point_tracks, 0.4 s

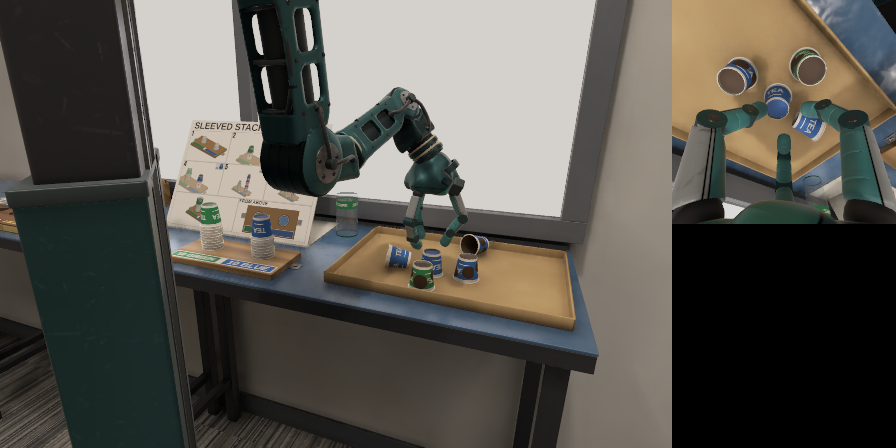R 174 26 812, 0 95 31, -96 -9 27, 45, tips 0 -31 152, 27 16 152, -26 15 152. Base. Camera 356, -1 -95 -31
0: (431.3, 174.3, 0.774)
1: (444.4, 238.2, 0.803)
2: (409.5, 234.8, 0.821)
3: (0.000, -0.031, 0.152)
4: (0.027, 0.016, 0.152)
5: (-0.026, 0.015, 0.152)
base: (0.000, 0.000, 0.000)

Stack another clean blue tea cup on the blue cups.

0: (436.5, 176.1, 0.774)
1: (450.0, 240.2, 0.801)
2: (415.1, 236.6, 0.821)
4: (0.027, 0.015, 0.152)
